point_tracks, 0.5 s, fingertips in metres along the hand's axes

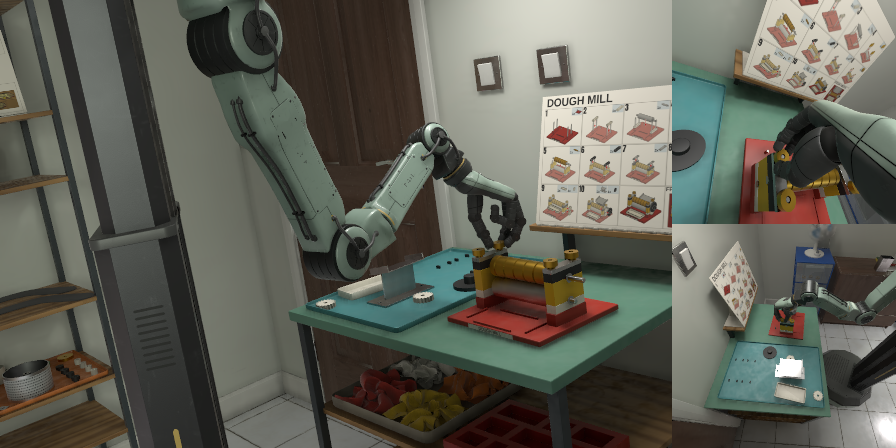R 344 33 1555, 16 97 20, 98 -17 5, 16, tips 16 38 148, 32 70 150, 8 76 151, -14 52 67. Base. Camera 1300, -16 -97 -20
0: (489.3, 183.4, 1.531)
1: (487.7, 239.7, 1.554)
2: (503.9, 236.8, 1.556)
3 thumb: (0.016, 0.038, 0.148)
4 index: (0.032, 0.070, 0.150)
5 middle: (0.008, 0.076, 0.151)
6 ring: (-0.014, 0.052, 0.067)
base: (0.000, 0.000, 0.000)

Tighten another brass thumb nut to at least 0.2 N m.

0: (489.7, 183.7, 1.530)
1: (487.4, 239.6, 1.557)
2: (505.1, 237.7, 1.549)
3 thumb: (0.016, 0.037, 0.148)
4 index: (0.032, 0.072, 0.150)
5 middle: (0.008, 0.076, 0.150)
base: (0.000, 0.000, -0.001)
